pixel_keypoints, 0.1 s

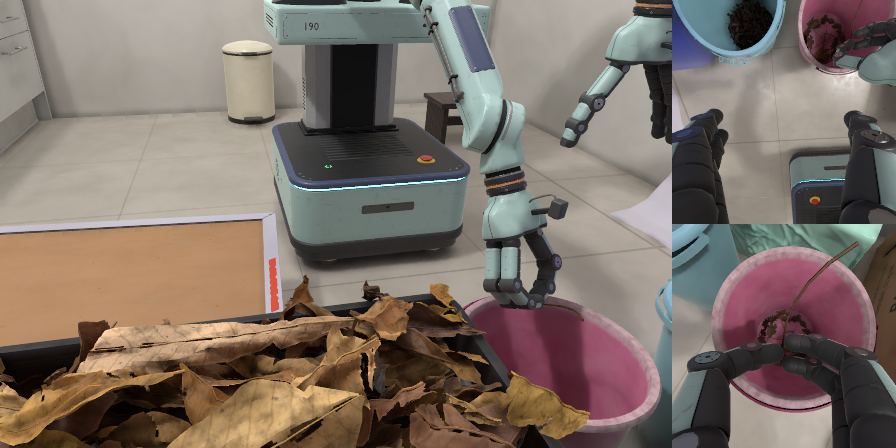R 304 123 753, 24 97 5, -81 23 -54, 0, tips 0 -12 159, 15 9 160, -15 9 161. L 466 -150 800, -1 89 46, -98 9 -20, 152, tips 0 92 177, 15 -91 178, -15 -91 178. Camera 716, 1 -89 -46

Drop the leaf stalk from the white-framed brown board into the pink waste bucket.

R677504499698613499691619499t500501499i500499500m500499500 L803248500
